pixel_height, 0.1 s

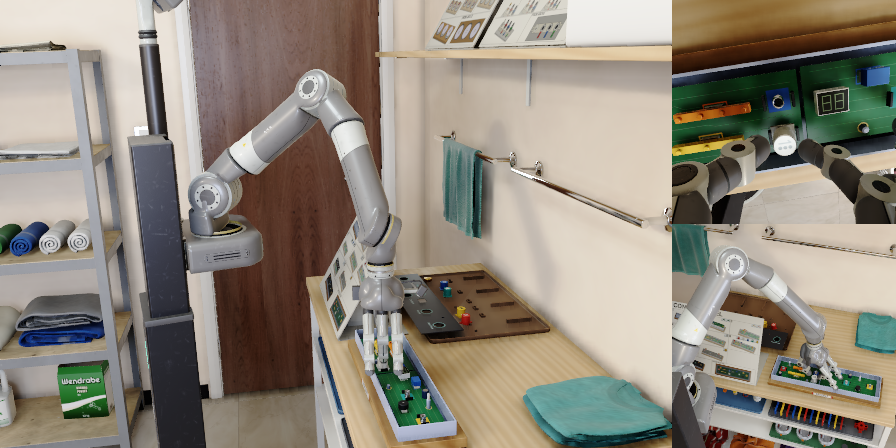R 82 658 1363, 1 100 -6, -5 -6 -100, 25, tips 0 -25 175, 30 103 173, 0 23 178, -30 105 171. Base. Camera 738, -1 26 97, 100 4 0

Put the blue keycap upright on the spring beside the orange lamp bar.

R388334106500496500501t500499500i500518487m500499500r500515490 B500500500
